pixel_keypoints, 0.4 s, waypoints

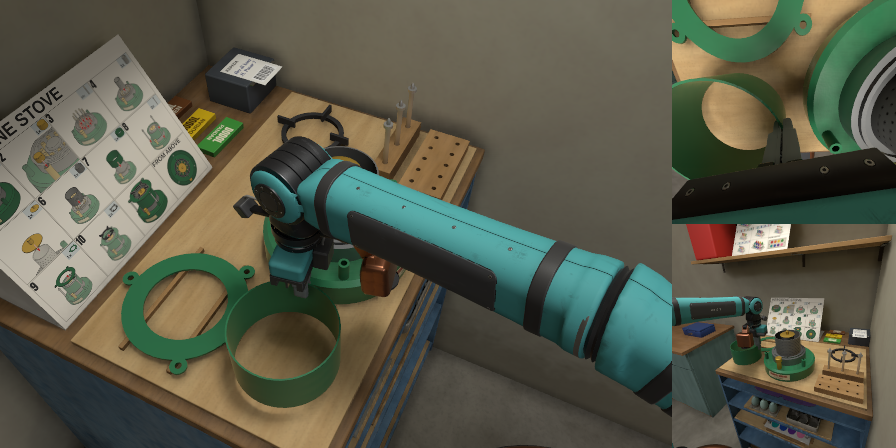R -50 94 870, 0 66 76, 28 -72 63, 0. Camera 827, 0 -66 -75

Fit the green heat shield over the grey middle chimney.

R467394401468498413472486411
